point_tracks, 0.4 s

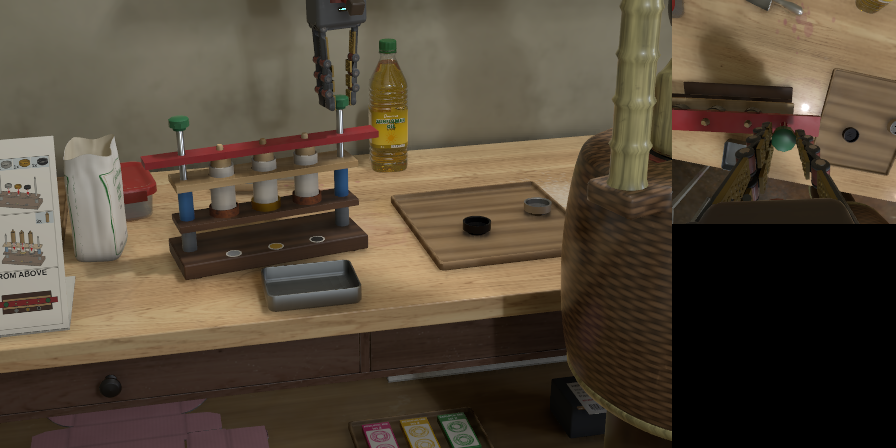R 5 -222 1750, 3 92 38, 90 -19 39, 32. Camera 742, -3 -92 -39
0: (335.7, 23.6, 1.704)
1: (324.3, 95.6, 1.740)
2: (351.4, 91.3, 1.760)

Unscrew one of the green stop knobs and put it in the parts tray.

0: (335.5, 23.1, 1.704)
1: (336.3, 96.2, 1.730)
2: (339.7, 89.8, 1.768)
